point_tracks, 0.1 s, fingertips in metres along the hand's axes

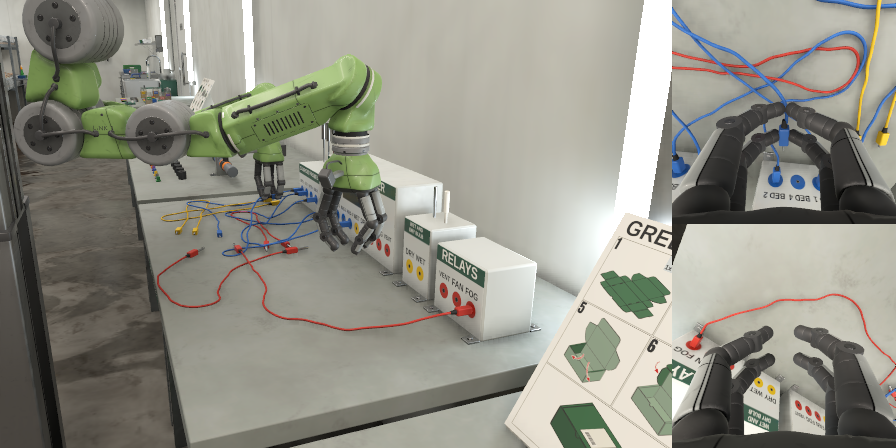R 23 29 968, 0 96 29, -89 -13 44, 22, tips 18 -19 147, 18 19 146, -18 19 147, -18 -19 146. L -182 -81 1595, -1 96 28, -46 -25 85, 0, tips 18 9 145, 18 -7 145, -18 -11 146, -18 12 146. Base. Camera 454, 0 -96 -29
0: (349.5, 169.3, 0.933)
1: (360.4, 242.1, 0.959)
2: (337.5, 238.4, 0.977)
3 thumb: (0.018, -0.019, 0.147)
4 index: (0.018, 0.019, 0.146)
5 middle: (-0.018, 0.019, 0.147)
6 ring: (-0.018, -0.019, 0.146)
10: (267.5, 150.0, 1.562)
11: (267.3, 192.8, 1.604)
12: (270.0, 194.3, 1.586)
13 thumb: (0.018, 0.009, 0.145)
14 index: (0.018, -0.007, 0.145)
15 middle: (-0.018, -0.011, 0.146)
16 ring: (-0.018, 0.012, 0.146)
base: (0.000, 0.000, 0.000)

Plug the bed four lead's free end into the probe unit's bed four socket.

0: (349.5, 169.2, 0.934)
1: (360.4, 242.0, 0.959)
2: (337.3, 238.2, 0.978)
3 thumb: (0.018, -0.020, 0.147)
4 index: (0.018, 0.020, 0.146)
10: (279.2, 149.7, 1.610)
11: (279.3, 191.1, 1.653)
12: (281.4, 192.6, 1.635)
13 thumb: (0.018, -0.007, 0.137)
14 index: (0.018, 0.017, 0.131)
15 middle: (-0.018, 0.016, 0.131)
16 ring: (-0.018, -0.017, 0.130)
base: (0.000, 0.000, 0.001)
